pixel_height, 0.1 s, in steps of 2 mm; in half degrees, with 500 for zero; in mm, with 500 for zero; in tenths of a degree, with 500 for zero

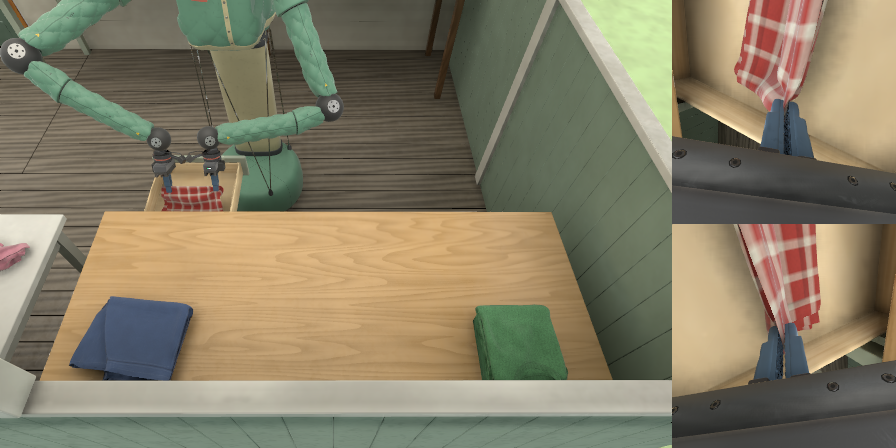R -669 1335 1110, 1 90 -43, 1 -43 -90, 5. L -480 1335 1117, 0 90 -43, -1 43 90, 3. Base. Camera 2116, 0 82 57, 100 -1 0

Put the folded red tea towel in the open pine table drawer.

R170188383499500500495 L217187384499500500497 B500500500
